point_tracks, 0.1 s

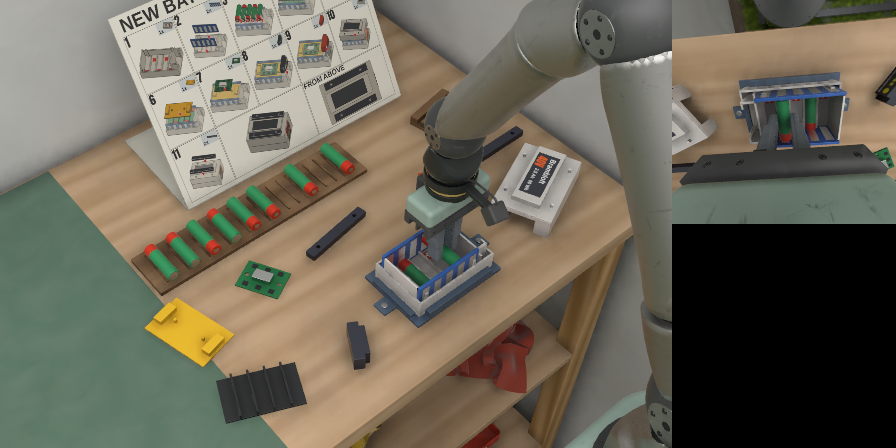R 147 30 1316, 1 66 75, -77 48 -42, 17. Base. Camera 1065, 0 -66 -75
0: (448.3, 184.7, 1.226)
1: (450.8, 238.4, 1.324)
2: (431.5, 251.5, 1.308)
base: (0.000, 0.000, 0.000)

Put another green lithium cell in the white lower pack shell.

0: (447.4, 192.8, 1.237)
1: (448.8, 246.0, 1.334)
2: (431.8, 257.7, 1.320)
